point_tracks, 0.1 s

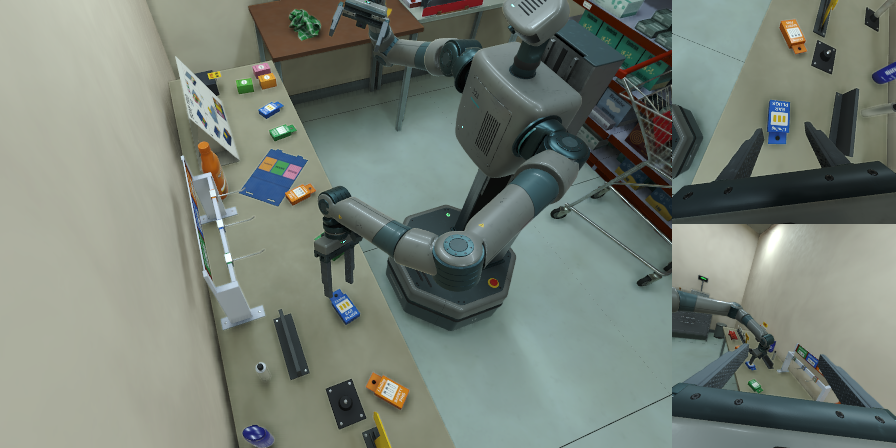R 55 -543 1144, -25 83 -50, -95 -31 -5, 128. L 9 175 1110, 5 89 45, -69 36 -63, 76. Base. Camera 1093, 0 -58 -81
0: (362.6, 14.4, 1.205)
1: (377.8, 45.9, 1.148)
2: (329.9, 29.0, 1.141)
10: (336.4, 248.2, 1.056)
11: (326.4, 292.6, 1.080)
12: (349.4, 277.2, 1.140)
base: (0.000, 0.000, 0.000)

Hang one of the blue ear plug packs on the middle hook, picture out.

0: (362.6, 14.3, 1.205)
1: (377.8, 45.8, 1.148)
2: (329.9, 28.9, 1.141)
10: (329.5, 256.0, 1.064)
11: (325.7, 299.3, 1.098)
12: (352.7, 282.6, 1.137)
